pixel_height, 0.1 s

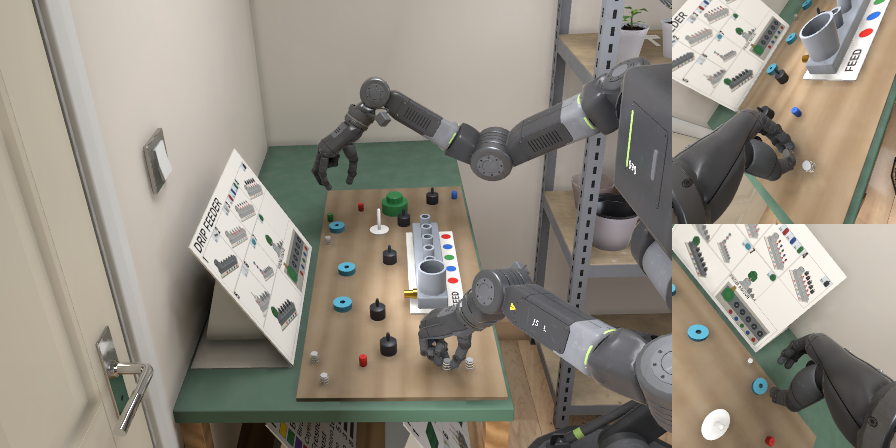R -41 697 1458, 0 100 0, -96 0 -29, 37, tips 15 21 124, 24 73 126, 7 73 125, -10 40 66, -21 39 60. L 143 814 951, 0 100 0, 78 0 -62, 9, tips 15 -32 125, 24 -54 126, 7 -57 126, -10 -40 66, -21 -39 60. Base. Camera 843, -3 49 87, 100 7 0

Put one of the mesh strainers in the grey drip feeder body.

R337180146500500500501t500500500i500500500m500500500r499500500l500500500 L446357031500500500491t500496500i500502499m500502499r500500500l500500500 B500500500
